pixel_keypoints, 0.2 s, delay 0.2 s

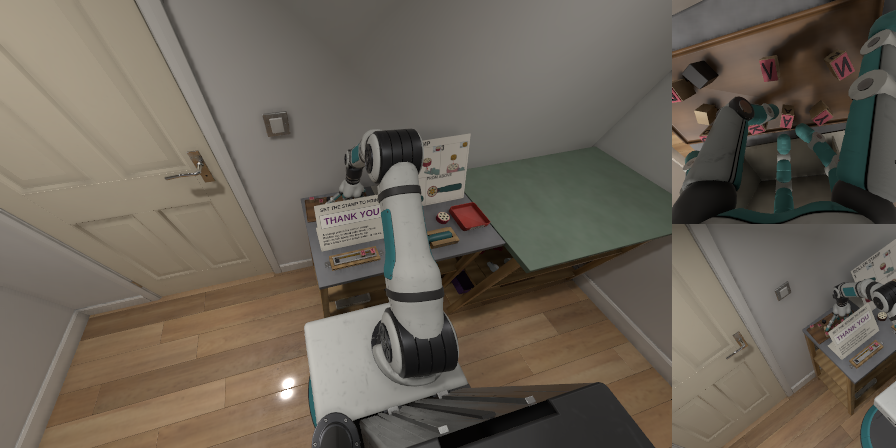R 61 -85 1037, -5 63 78, 55 66 -50, 31, tips 0 -24 146, 112 -36 130, 14 19 146, -14 19 146, -113 -36 129. Base. Camera 818, 0 -60 -80

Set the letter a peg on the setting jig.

R515445511510470507514477514t500505500i500500500m497496500r503497500l501500500
